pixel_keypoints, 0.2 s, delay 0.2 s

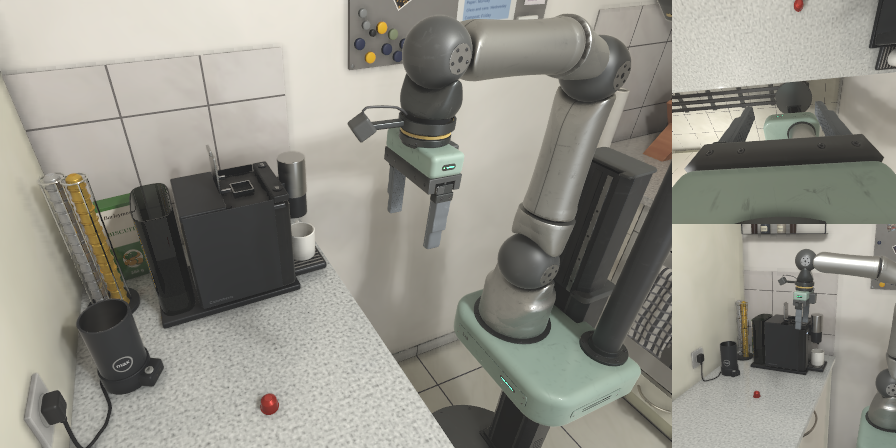R 108 -5 612, -3 84 54, -39 -50 77, 88. Camera 1629, -1 -83 -55

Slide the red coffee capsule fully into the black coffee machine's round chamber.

R538452568542588568513533545
